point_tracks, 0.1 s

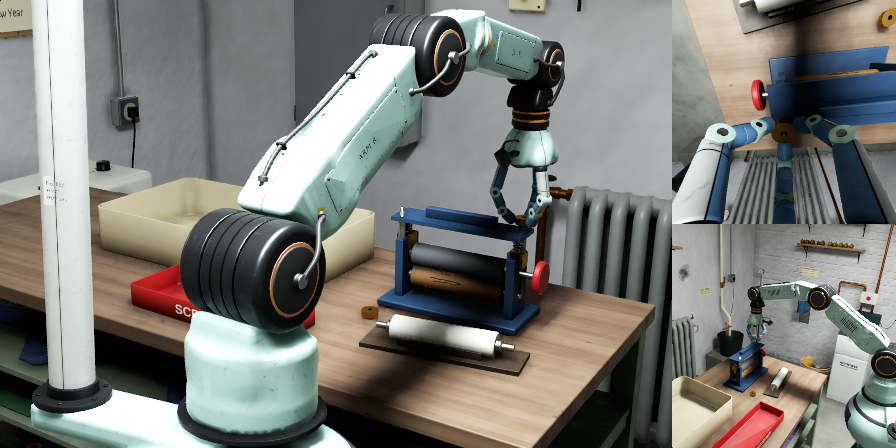R 311 -13 1545, 0 95 30, -38 -28 88, 23, tips 0 -20 146, 17 10 146, -16 10 146. Base. Camera 638, 0 -95 -30
0: (528.0, 143.8, 1.509)
1: (530.7, 218.5, 1.526)
2: (516.0, 211.4, 1.564)
3: (0.000, -0.020, 0.146)
4: (0.017, 0.010, 0.146)
5: (-0.016, 0.010, 0.146)
base: (0.000, 0.000, 0.000)

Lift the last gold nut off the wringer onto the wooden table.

0: (527.9, 143.9, 1.508)
1: (531.1, 216.7, 1.535)
2: (515.8, 213.5, 1.553)
3: (0.000, -0.009, 0.140)
4: (0.002, 0.000, 0.138)
5: (0.000, 0.003, 0.138)
